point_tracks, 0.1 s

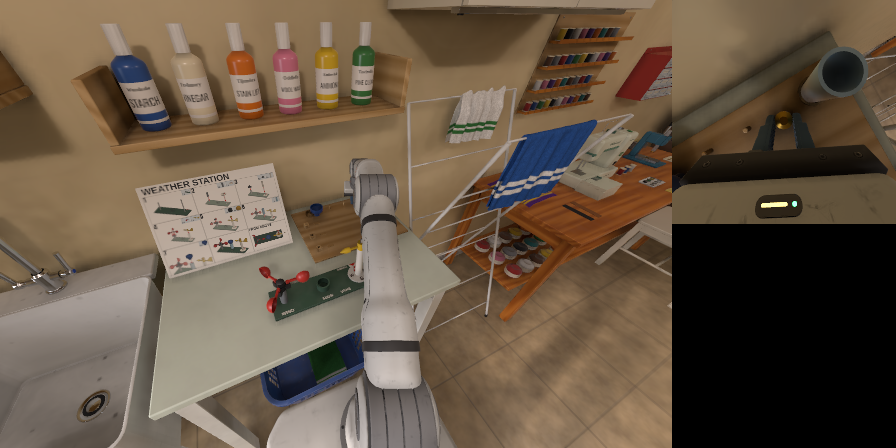R 90 -103 1098, 1 47 88, 100 1 -1, 25. Base. Camera 660, 0 -76 -65
0: (356.9, 184.1, 0.992)
1: (350.0, 200.2, 1.098)
2: (359.9, 200.3, 1.098)
base: (0.000, 0.000, 0.000)

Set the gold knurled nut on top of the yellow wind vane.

0: (357.3, 180.1, 0.970)
1: (353.1, 196.9, 1.077)
2: (357.6, 196.9, 1.076)
